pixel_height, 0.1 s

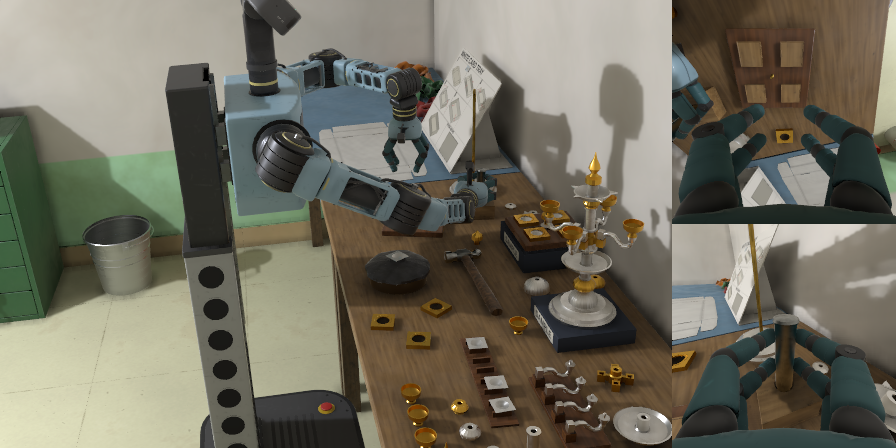R 324 878 1948, 39 11 92, 92 -3 -39, 14, tips 19 -14 131, 19 17 130, -19 16 130, -19 -15 130. L 131 807 1940, 1 100 10, -98 -1 20, 40, tips 18 28 131, 19 -28 131, -19 -28 131, -19 28 131. Base. Camera 967, -3 45 89, 100 6 0

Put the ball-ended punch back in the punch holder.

R479183089499500500486t500523489i500466480m500464477r500534478 L405163160500500500499i500500500m500499500r500501500 B500500500
